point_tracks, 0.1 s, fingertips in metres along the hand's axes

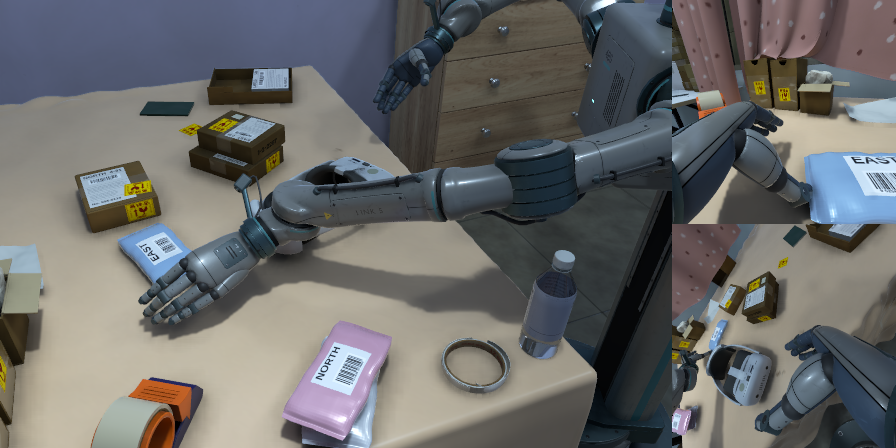R 130 -268 1166, -21 81 -54, -75 22 63, 93, tips 15 -10 122, 21 103 119, 4 105 123, -13 105 119, -28 101 98. L -242 98 867, -68 55 49, 43 -24 87, 93, tips 19 6 123, 21 -103 119, 4 -105 123, -12 -106 119, -28 -102 98. Camera 622, 0 -81 -59
0: (408.0, 51.3, 1.231)
1: (423.1, 79.6, 1.131)
2: (377.3, 100.3, 1.202)
3 thumb: (0.015, -0.010, 0.122)
4 index: (0.021, 0.103, 0.119)
5 middle: (0.004, 0.105, 0.123)
6 ring: (-0.013, 0.105, 0.119)
7 little: (-0.028, 0.101, 0.098)
10: (219.9, 245.9, 0.809)
11: (197.5, 276.5, 0.916)
12: (146.3, 301.9, 0.818)
13 thumb: (0.019, 0.006, 0.123)
14 index: (0.021, -0.103, 0.119)
15 middle: (0.004, -0.105, 0.123)
16 ring: (-0.012, -0.106, 0.119)
17 little: (-0.028, -0.102, 0.098)

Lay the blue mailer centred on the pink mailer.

0: (407.6, 51.5, 1.231)
1: (422.6, 79.9, 1.131)
2: (376.9, 100.6, 1.202)
10: (222.3, 238.7, 0.813)
11: (200.2, 270.6, 0.921)
12: (149.3, 294.7, 0.823)
13 thumb: (0.009, 0.018, 0.120)
15 middle: (0.005, -0.106, 0.123)
